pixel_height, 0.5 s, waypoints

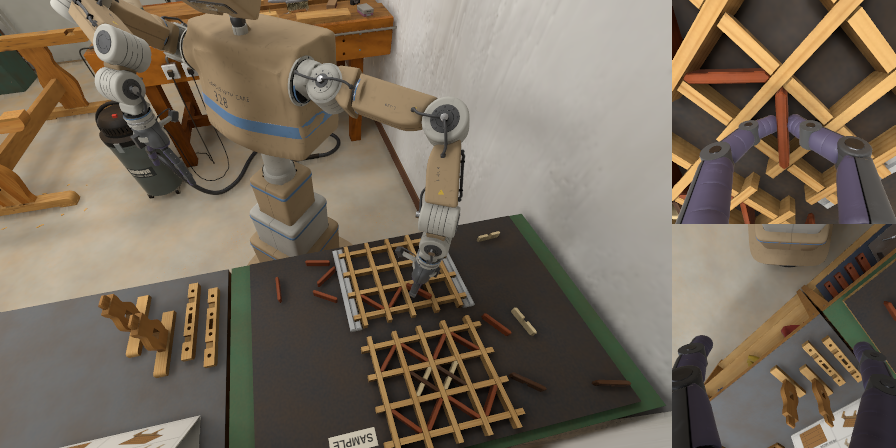R -461 543 614, 0 100 0, 84 0 -54, 126, tips 0 -74 146, 0 74 147. L 204 824 393, -2 100 -3, 55 4 83, 5, tips 0 10 145, 0 -11 146. Base. Camera 881, -3 79 61, 100 4 0

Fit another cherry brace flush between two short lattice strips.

R172170338500500500500 L417284079500540498538t500520501i500482500
